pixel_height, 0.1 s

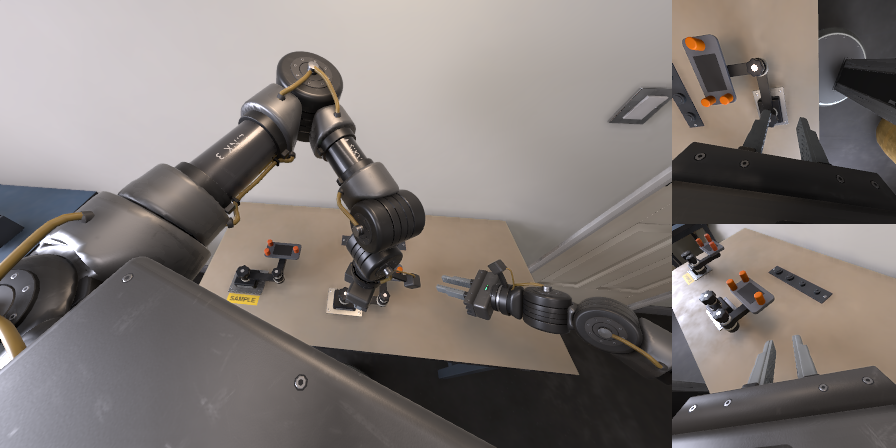R 301 590 256, -61 60 52, 64 0 77, 25. L 65 534 200, 1 100 0, -45 0 -89, 38. Head 25 52. Camera 699, 0 78 62, 100 0 0

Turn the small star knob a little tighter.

done
